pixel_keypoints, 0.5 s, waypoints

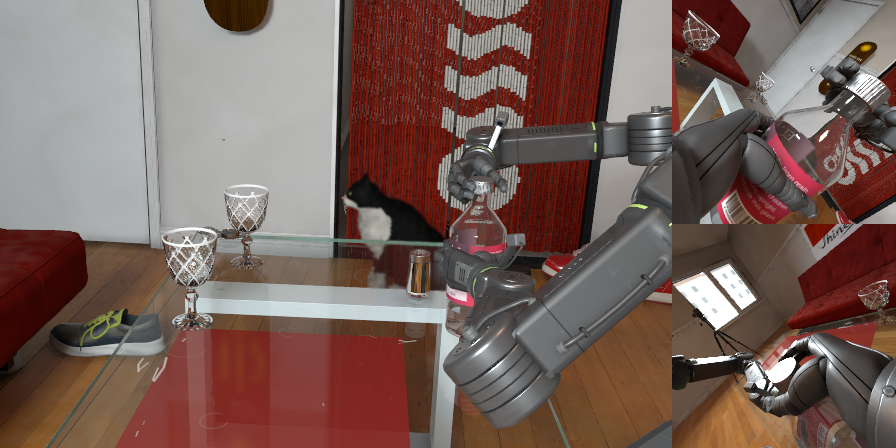R 241 -57 1239, 32 49 -81, -94 8 -33, 46, tips 12 10 104, 20 68 105, 5 68 105, -9 34 55, -18 32 50. L 228 45 1281, 40 -21 89, 91 15 -38, 81, tips 13 16 101, 18 -85 105, 3 -83 106, -10 -82 103, -23 -81 89. Camera 933, 3 -95 -30

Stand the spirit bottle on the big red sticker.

R615400500662445498635448502t500508500i500490500m500490500r500500500l500500499 L615565501663545502608531500t498480504i499521503m501515499r500509500l499502501
